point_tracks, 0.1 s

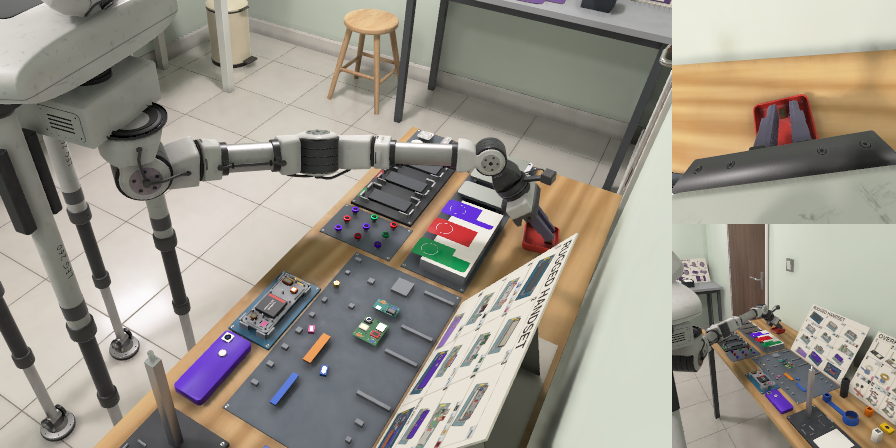R 466 16 1282, 65 70 29, -33 60 -73, 17. Base. Camera 870, 3 -76 -65
0: (516.5, 191.2, 1.247)
1: (547.4, 225.4, 1.295)
2: (546.3, 235.6, 1.269)
base: (0.000, 0.000, 0.000)

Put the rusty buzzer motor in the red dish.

0: (503.5, 187.5, 1.232)
1: (535.6, 224.4, 1.275)
2: (532.7, 234.4, 1.249)
